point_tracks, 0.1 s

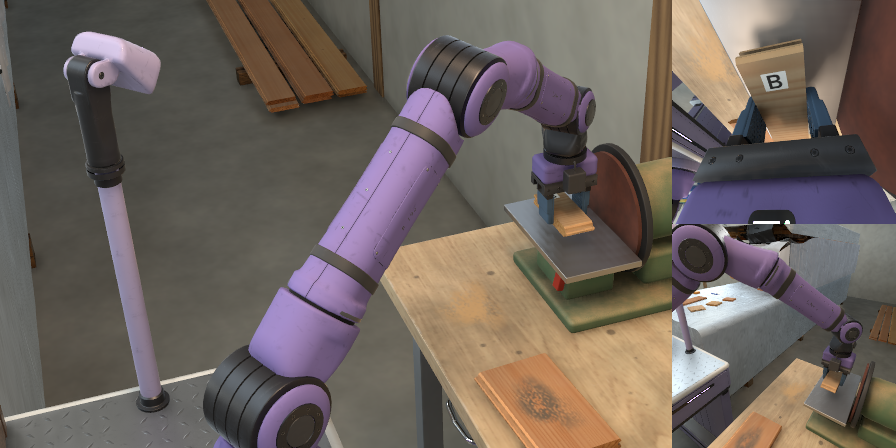R 381 -25 1882, 7 85 53, 96 -20 19, 49. Camera 1162, -7 -85 -52
0: (564.2, 145.3, 1.819)
1: (542.9, 212.5, 1.875)
2: (580.7, 204.3, 1.888)

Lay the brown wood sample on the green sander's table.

0: (565.9, 147.5, 1.821)
1: (547.9, 213.9, 1.879)
2: (579.4, 207.0, 1.890)
